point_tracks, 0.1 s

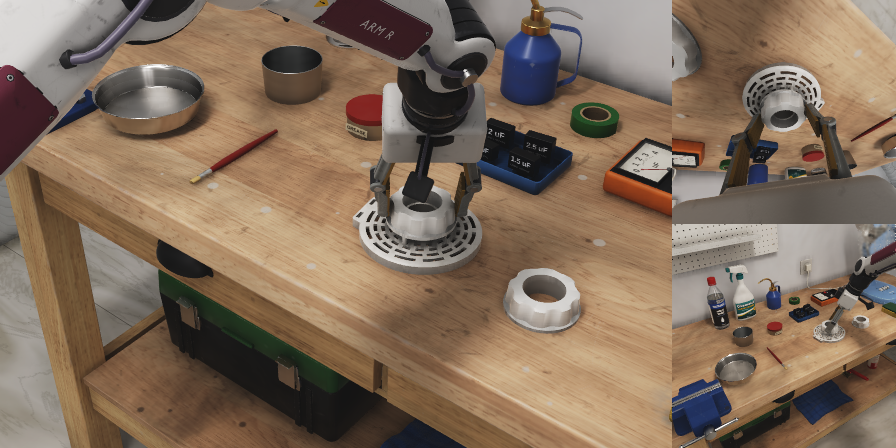R 97 -27 1093, 1 48 88, -100 0 2, 73. Camera 685, 0 -80 -60
0: (429.6, 138.7, 0.988)
1: (463.9, 199.1, 1.093)
2: (379.9, 198.9, 1.094)

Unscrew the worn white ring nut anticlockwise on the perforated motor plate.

0: (443.0, 141.1, 0.992)
1: (458.0, 197.9, 1.103)
2: (386.6, 209.3, 1.087)
